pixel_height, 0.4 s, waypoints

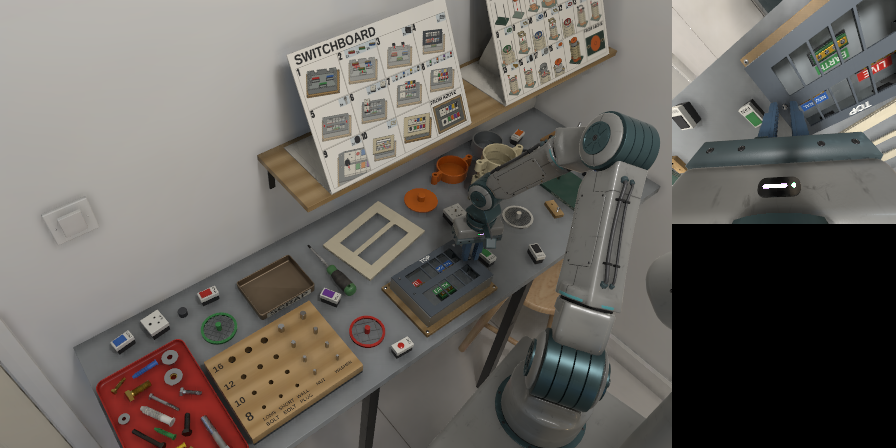R 342 1108 911, 0 100 0, -99 0 -14, 16. Base. Camera 1182, 0 74 68, 100 0 0

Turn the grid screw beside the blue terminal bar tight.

R469254073500508500484 B500500500
